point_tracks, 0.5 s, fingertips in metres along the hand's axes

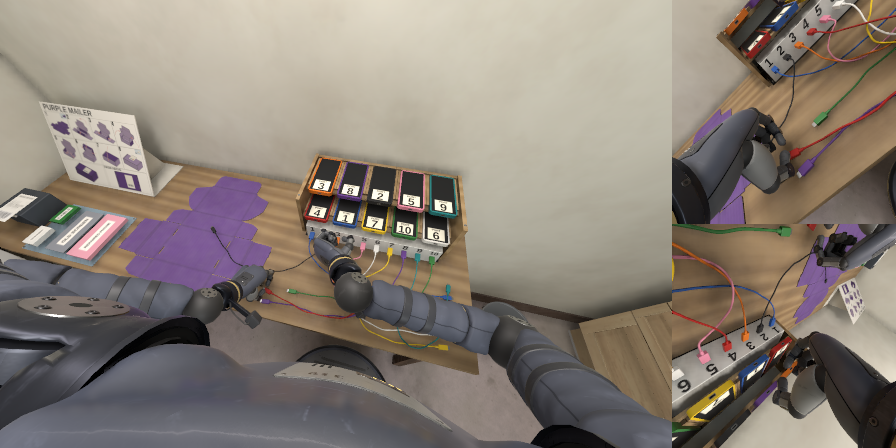R 12 32 618, 35 -58 74, -88 6 47, 7, tips 17 31 107, 18 62 108, 7 44 74, -10 40 66, -22 39 60. L -212 194 674, 3 52 85, -40 79 -47, 1, tips 18 -35 106, 19 -59 108, 6 -43 74, -10 -40 66, -21 -39 59. Base. Head 14 55. Camera 690, 0 -57 -82
0: (322.6, 266.3, 0.530)
1: (343.7, 234.6, 0.612)
2: (335.2, 235.0, 0.624)
3 thumb: (0.017, 0.031, 0.107)
4 index: (0.018, 0.062, 0.108)
5 middle: (0.007, 0.044, 0.074)
6 ring: (-0.010, 0.040, 0.066)
7 little: (-0.022, 0.039, 0.060)
10: (250.6, 274.4, 0.572)
11: (262.6, 290.7, 0.669)
12: (266.4, 284.2, 0.679)
13 thumb: (0.018, -0.035, 0.106)
14 index: (0.019, -0.059, 0.108)
15 middle: (0.006, -0.043, 0.074)
16 ring: (-0.010, -0.040, 0.066)
17 little: (-0.021, -0.039, 0.059)
base: (0.000, 0.000, 0.000)
head: (0.241, 0.960)

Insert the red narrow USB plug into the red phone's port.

0: (322.4, 266.7, 0.529)
1: (343.7, 234.8, 0.611)
2: (335.1, 235.2, 0.624)
3 thumb: (0.017, 0.031, 0.106)
6 ring: (-0.010, 0.041, 0.065)
7 little: (-0.021, 0.039, 0.059)
10: (246.6, 276.4, 0.568)
11: (258.2, 293.4, 0.664)
12: (265.4, 285.9, 0.675)
13 thumb: (0.018, -0.030, 0.106)
14 index: (0.018, -0.064, 0.108)
head: (0.243, 0.959)
